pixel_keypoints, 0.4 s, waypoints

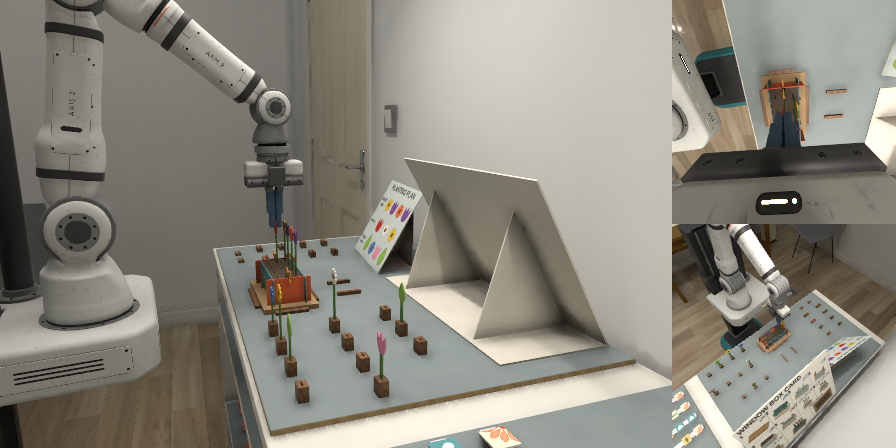R -123 -6 1007, 1 98 21, 95 -8 29, 1. Camera 359, -1 -98 -21

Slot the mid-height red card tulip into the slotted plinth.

R437426506436514507443513505
